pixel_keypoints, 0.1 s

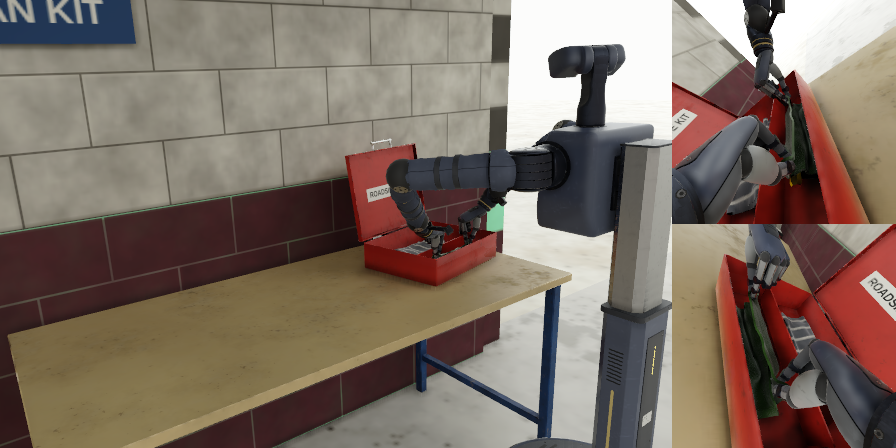R 506 62 2081, -3 97 24, -100 -1 -9, 0, tips 15 38 125, 16 53 126, 6 45 63, -10 43 56, -22 42 51. L 363 105 1939, 14 85 51, -54 50 -68, 0, tips 15 -38 125, 17 -53 126, 7 -45 63, -10 -43 56, -22 -42 51. Base. Camera 697, -4 -97 -25

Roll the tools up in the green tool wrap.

R633476499632521499627521499t502523491i505476489m500500501r500500500l501500500 L598498499t502480492i504521491m500500500r500500500l501501501 B500500500
